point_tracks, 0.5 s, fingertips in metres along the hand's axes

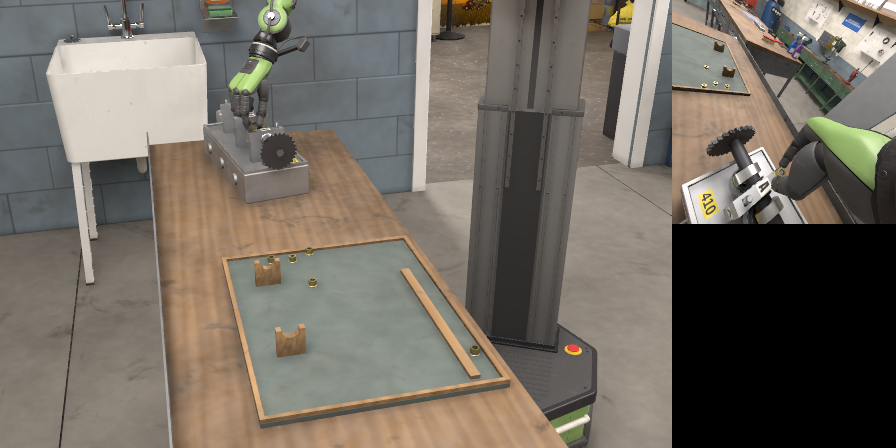R -180 -222 1736, 3 90 43, -60 36 -71, 7, tips 16 32 124, 16 63 126, 7 44 69, -11 42 62. Base. Camera 1562, -1 -90 -43
0: (248.8, 67.8, 1.685)
1: (257.0, 120.3, 1.746)
2: (248.7, 123.5, 1.727)
3 thumb: (0.016, 0.032, 0.124)
4 index: (0.016, 0.063, 0.126)
5 middle: (0.007, 0.044, 0.069)
6 ring: (-0.011, 0.042, 0.062)
base: (0.000, 0.000, 0.000)

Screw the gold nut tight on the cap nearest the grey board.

0: (248.7, 67.8, 1.685)
1: (256.0, 120.7, 1.744)
2: (249.6, 123.1, 1.729)
3 thumb: (0.008, 0.042, 0.124)
4 index: (0.025, 0.053, 0.125)
6 ring: (-0.011, 0.042, 0.061)
